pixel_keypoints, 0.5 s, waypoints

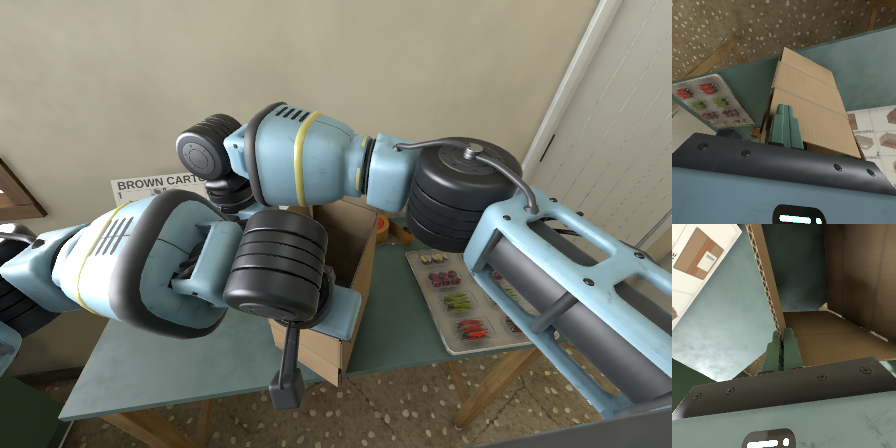R -135 59 499, 13 78 61, 94 10 -33, 3. L -18 140 396, 13 51 85, -94 -21 26, 0. Base. Head -9 40. Camera 618, 0 -76 -64

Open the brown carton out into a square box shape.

R402465501420546498429548502 L483566596491606572503612573 B500500500
